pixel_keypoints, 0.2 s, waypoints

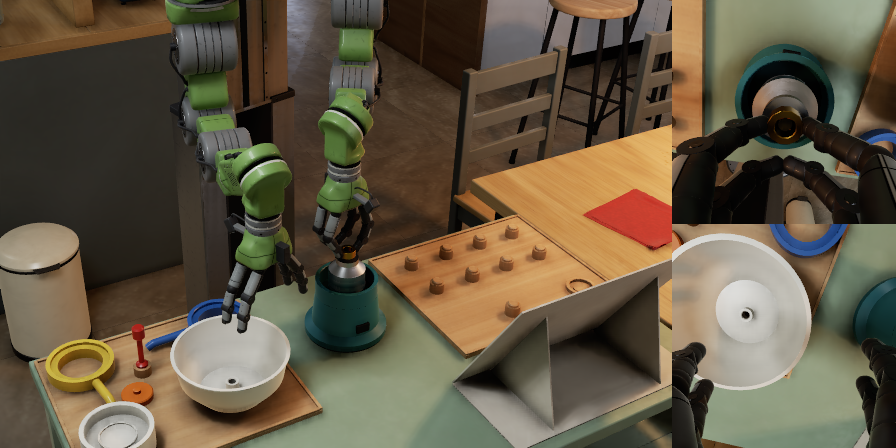R -120 132 1602, -1 85 53, 66 -39 64, 126, tips 18 -74 147, 18 74 147, -18 74 147, -18 -74 147. L 11 39 1754, -2 85 53, -79 31 -53, 23, tips 18 20 147, 18 -19 147, -18 -7 142, -18 6 143. Base. Camera 1144, 2 -85 -53

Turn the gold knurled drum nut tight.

R428526500399642500458586500r500500500 L511447502502530507517528496t500488496i500518493m500504498r500496498 B500500500
